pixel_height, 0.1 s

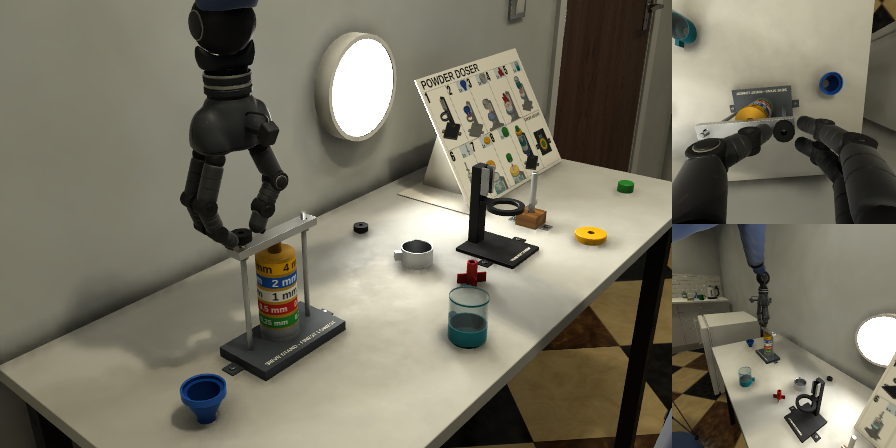R -138 391 875, 0 100 0, -76 0 -65, 31, tips 0 -27 176, 15 26 178, -15 26 178. Base. Camera 604, -1 41 91, 100 2 0

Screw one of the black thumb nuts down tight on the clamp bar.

R239224214500451500499t500500500i500500500m500500500 B500500500
